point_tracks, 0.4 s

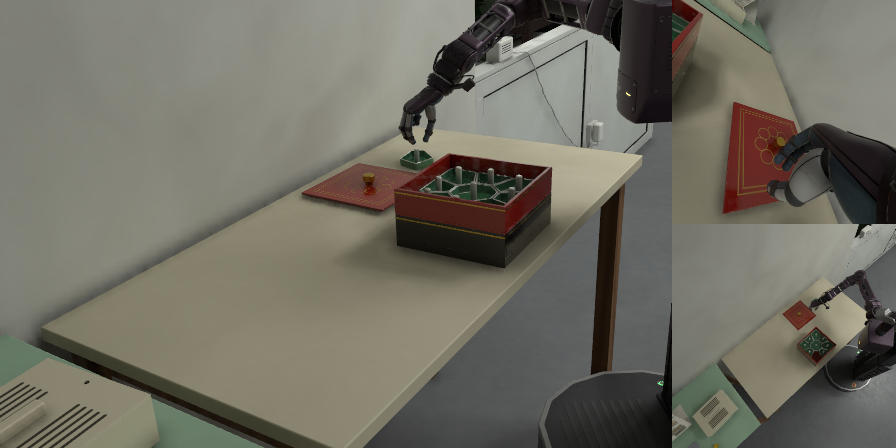R 190 -197 1842, 2 93 37, -97 11 -23, 19, tips 13 24 105, 20 55 106, 5 55 105, -8 34 55, -18 33 50. Base. Camera 673, -8 -91 -40
0: (419.0, 85.3, 1.797)
1: (425.9, 136.4, 1.846)
2: (409.9, 137.9, 1.837)
3: (0.013, 0.024, 0.105)
4: (0.020, 0.055, 0.106)
5: (0.005, 0.055, 0.105)
6: (-0.008, 0.034, 0.055)
7: (-0.018, 0.033, 0.050)
base: (0.000, 0.000, 0.000)

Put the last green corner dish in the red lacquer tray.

0: (416.8, 85.8, 1.904)
1: (423.7, 133.9, 1.955)
2: (408.5, 135.4, 1.946)
4: (0.020, 0.056, 0.106)
